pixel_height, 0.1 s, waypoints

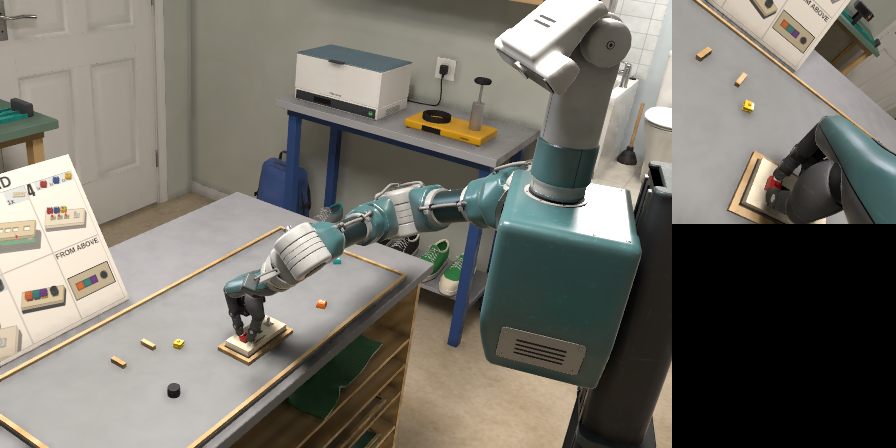R -104 714 1023, -1 100 0, -80 -1 59, 5, tips 15 29 125, 16 53 126, 6 45 65, -10 41 59, -22 41 53. Base. Camera 762, 4 43 90, 100 -8 0

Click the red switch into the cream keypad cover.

R242330045500500500495t501510498i501492498m500500500r501500501l501499501 B500500500
